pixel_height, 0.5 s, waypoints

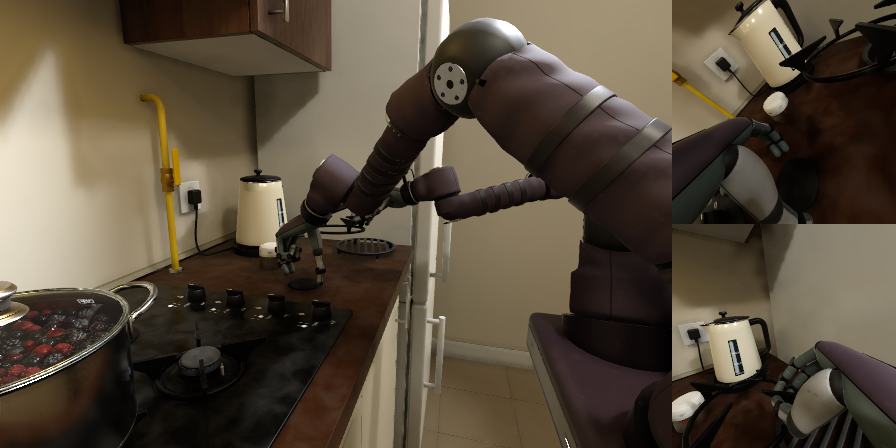R 57 209 1030, -74 67 -6, -30 -26 92, 0, tips 18 40 136, 21 55 139, 3 50 141, -14 52 134, -27 53 121. L -73 291 820, 0 100 1, 74 1 -67, 84, tips 15 8 140, 24 -92 141, 6 -92 141, -9 -32 70, -22 -32 63. Camera 314, 0 21 98, 100 0 0

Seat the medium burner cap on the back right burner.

R356218107500500500500t503521490i499486493m501490494r499503502l500500500 L303279007500500500499t500501501i500500500m500501500r500500499l500500500
